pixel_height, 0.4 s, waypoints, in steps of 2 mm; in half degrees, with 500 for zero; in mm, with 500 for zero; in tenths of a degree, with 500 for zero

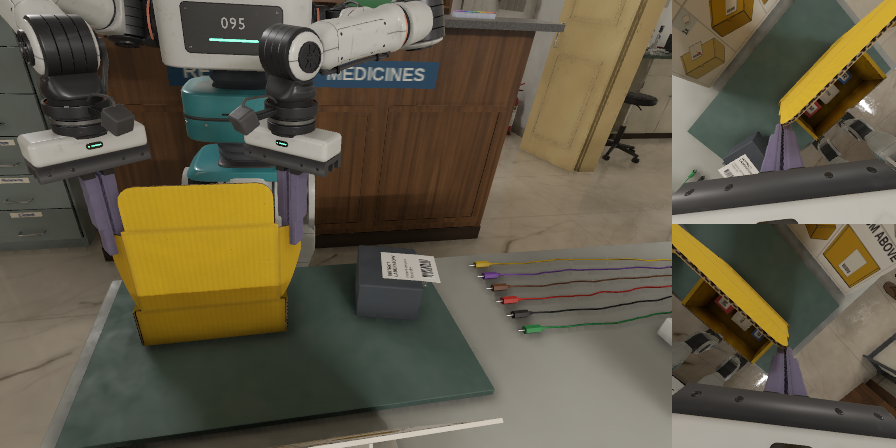R -297 342 472, 0 100 -2, -68 -2 -74, 2. L -48 343 518, 1 100 -2, -89 1 46, 2. Base. Camera 1329, 3 53 85, 100 -5 0

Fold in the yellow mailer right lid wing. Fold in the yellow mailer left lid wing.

R124239493495536497498 L284230492495464501498
